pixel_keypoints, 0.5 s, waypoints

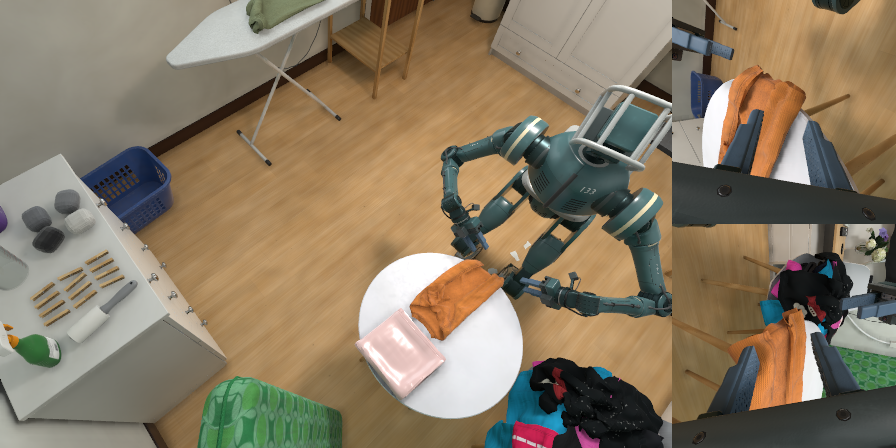R 560 90 1513, 56 82 13, 49 -20 -85, 49. L 693 224 1414, -55 -15 83, 46 77 44, 38. Base. Camera 2134, 2 -47 -88

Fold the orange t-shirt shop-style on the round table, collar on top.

R616486521623527516636523518 L721605500 B500500500
